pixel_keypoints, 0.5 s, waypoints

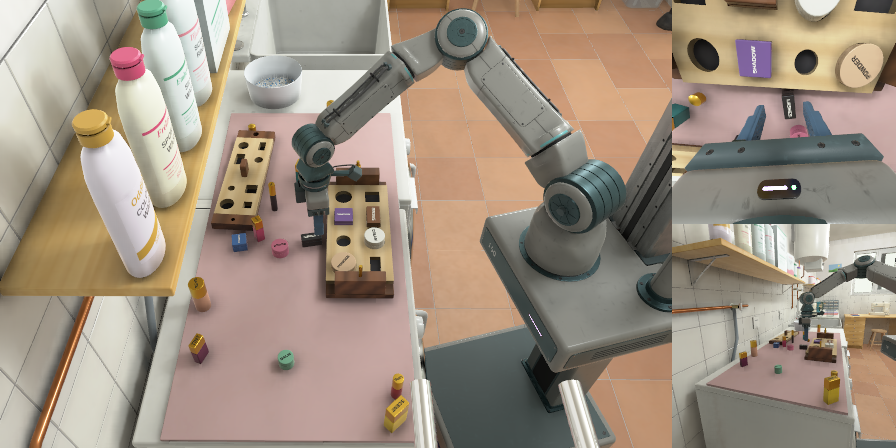R -44 -9 1290, 1 67 75, 14 74 -66, 54. Base. Camera 1038, -1 -66 -75

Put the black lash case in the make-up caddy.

R471448502472485502476520502 B500500500
